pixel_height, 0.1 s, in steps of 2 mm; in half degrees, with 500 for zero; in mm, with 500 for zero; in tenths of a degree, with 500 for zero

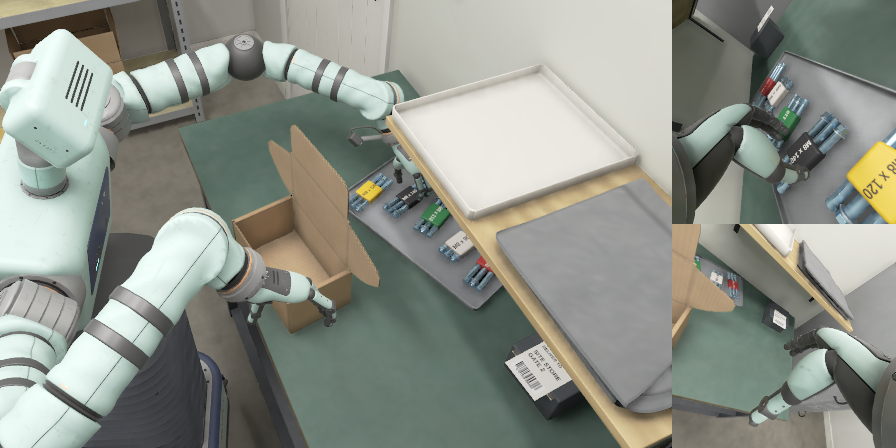R -55 716 437, 0 100 0, 100 0 7, 81, tips 13 -10 103, 18 89 104, 3 90 105. L 167 969 912, 8 99 7, -68 0 73, 48, tips 13 -9 105, 18 -70 106, 4 -70 105. Base. Camera 1856, 1 77 64, 100 -1 0

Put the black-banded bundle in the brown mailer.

R289315570 L408191435500501500501t500500500i500500500m500500500 B500500500
